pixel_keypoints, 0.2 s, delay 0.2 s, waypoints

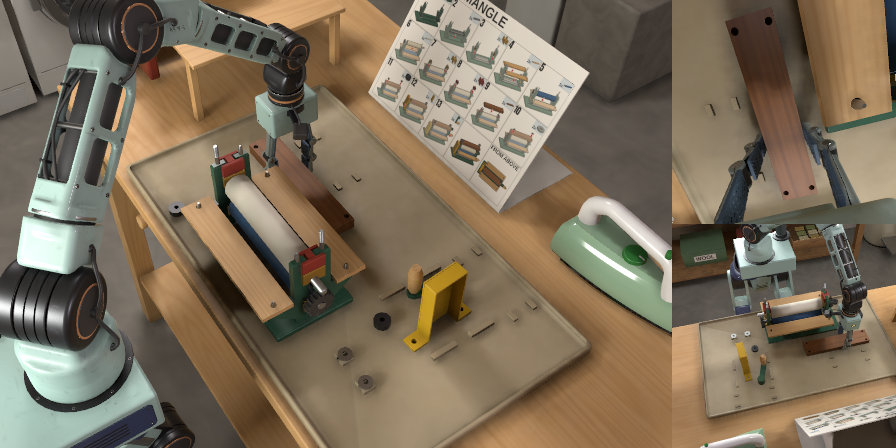R -86 -104 1529, 0 66 75, -83 42 -37, 60. Base. Camera 1112, 0 -66 -75

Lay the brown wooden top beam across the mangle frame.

R451345498470405497439427500 B500500500
